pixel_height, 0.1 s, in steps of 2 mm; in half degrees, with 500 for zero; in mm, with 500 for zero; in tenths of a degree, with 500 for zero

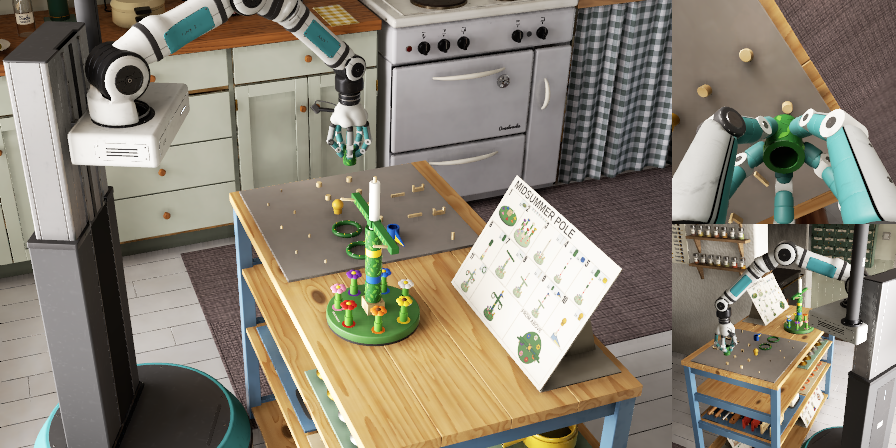R 28 1168 2413, 0 100 0, 95 0 32, 29, tips 0 -23 146, 21 -7 145, 12 19 146, -13 18 145, -21 -7 145. Base. Camera 2073, 0 50 86, 100 1 0

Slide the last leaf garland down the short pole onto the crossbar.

R349142472500500500486t500512494i485504493m492485492r509488492l513504493 B500500500
